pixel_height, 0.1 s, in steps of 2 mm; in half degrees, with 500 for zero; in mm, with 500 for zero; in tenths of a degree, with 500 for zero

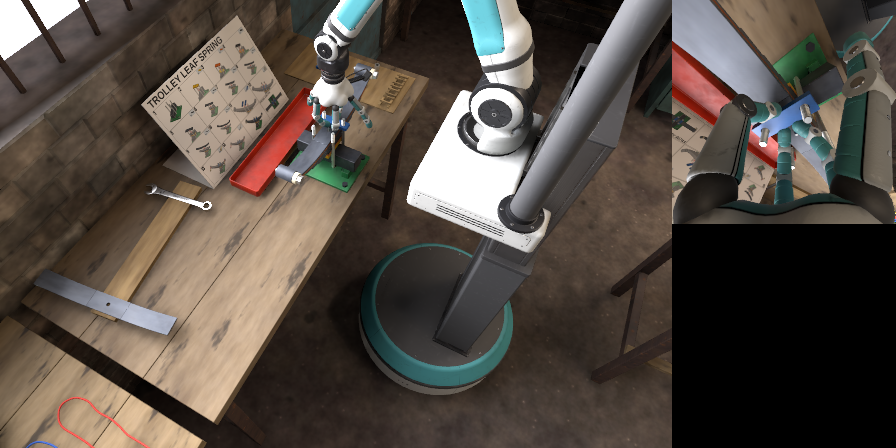R -10 917 918, 0 100 0, -47 0 -88, 22, tips 0 -19 145, 95 -31 143, 11 16 145, -11 16 146, -92 -30 144. Base. Camera 1923, 0 85 53, 100 0 0

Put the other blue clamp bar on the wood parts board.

R333119503500500500485t500512494i496501502m496490495r504490495l503501501 B500500500
